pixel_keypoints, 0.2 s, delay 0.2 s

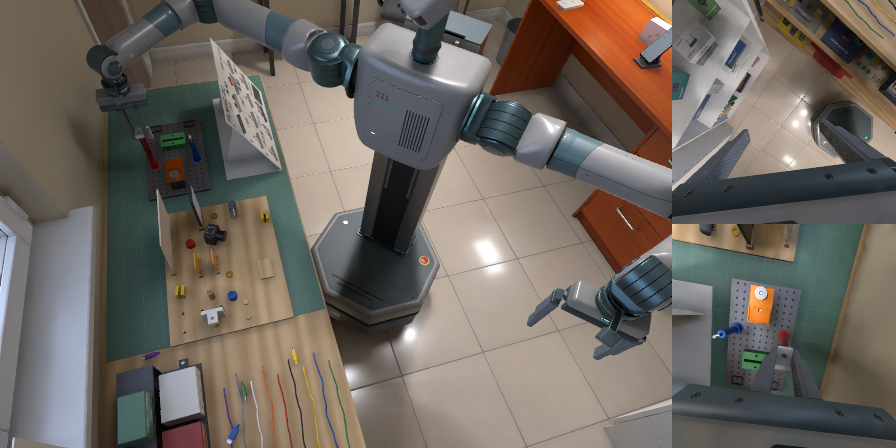R -620 -287 1334, -5 54 84, -96 22 -19, 25. L 476 232 878, -5 54 84, -87 -43 23, 128. Base. Camera 1928, 5 -54 -84

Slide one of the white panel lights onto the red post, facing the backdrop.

R291322506308365504301367508 L759634500 B500500500
